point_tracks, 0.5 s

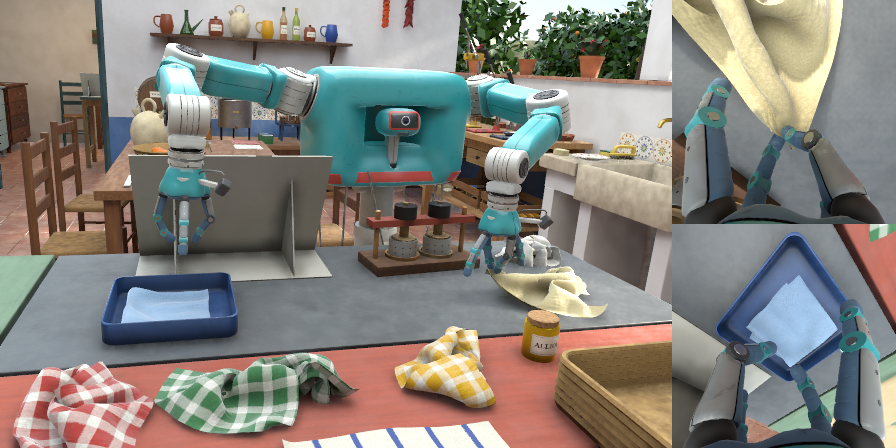R -272 22 1023, -10 96 26, -96 -3 -26, 26, tips 0 -20 123, 78 0 121, 0 19 123, -75 0 122. L 333 89 1202, -4 96 26, 48 25 -84, 0, tips 0 5 124, 75 0 122, 0 -7 126, -75 0 122. Base. Camera 452, 4 -96 -26
0: (184.6, 168.9, 0.992)
1: (195.4, 235.6, 1.029)
2: (168.8, 234.9, 1.017)
3: (0.000, -0.020, 0.123)
4: (0.078, 0.000, 0.121)
5: (0.000, 0.019, 0.123)
6: (-0.075, 0.000, 0.122)
10: (500.7, 210.1, 1.171)
11: (497.8, 267.2, 1.194)
12: (490.9, 264.2, 1.211)
13: (0.000, 0.005, 0.124)
14: (0.075, 0.000, 0.122)
15: (0.000, -0.007, 0.126)
16: (-0.075, 0.000, 0.122)
base: (0.000, 0.000, 0.000)

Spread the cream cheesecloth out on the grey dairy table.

0: (184.5, 169.0, 0.992)
1: (195.4, 235.7, 1.029)
2: (168.7, 235.0, 1.017)
3: (0.000, -0.020, 0.124)
5: (0.000, 0.020, 0.123)
10: (463.7, 211.9, 1.183)
11: (461.2, 268.5, 1.205)
12: (455.8, 265.4, 1.223)
13: (0.000, -0.027, 0.097)
14: (0.076, 0.000, 0.122)
15: (0.000, 0.038, 0.080)
